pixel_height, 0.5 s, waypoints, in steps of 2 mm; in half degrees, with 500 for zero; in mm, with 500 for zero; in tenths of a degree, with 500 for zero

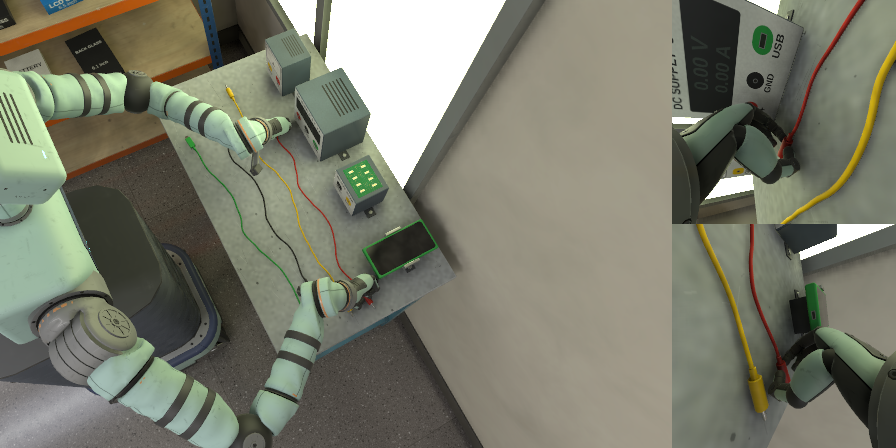R 175 1172 216, 36 89 -28, 66 -4 75, 3, tips 14 27 89, 16 49 91, 5 37 61. L -56 1170 639, -19 89 41, -88 3 -48, 3, tips 14 -27 90, 15 -49 92, 5 -37 62. Base. Camera 1971, 8 94 32, 100 -9 0

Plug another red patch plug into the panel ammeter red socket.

R365296407500497500497t501505499i501495498m500500496 L272126406500501500497t501493497i501507496m500500495 B500500500
